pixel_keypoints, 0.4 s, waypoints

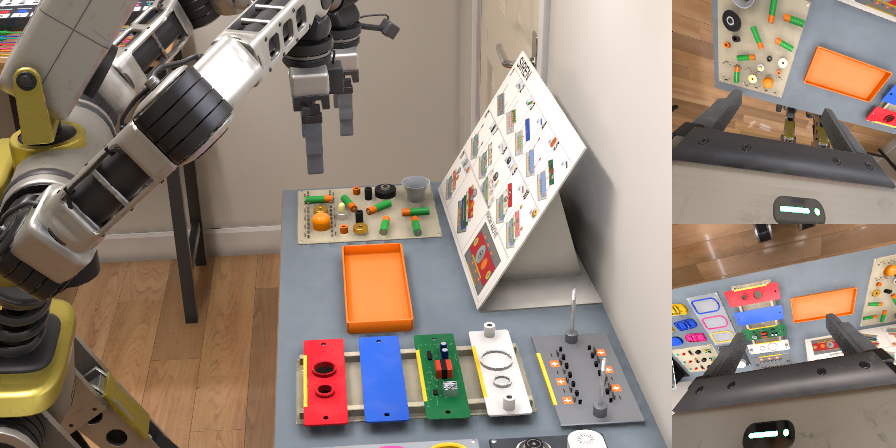R -32 -105 1473, 5 88 47, -8 -47 88, 110. L 12 -180 1796, 5 88 47, 9 46 -88, 110. Base. Camera 912, -5 -88 -47

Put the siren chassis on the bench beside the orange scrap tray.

R469255500 L502230500 B540500500
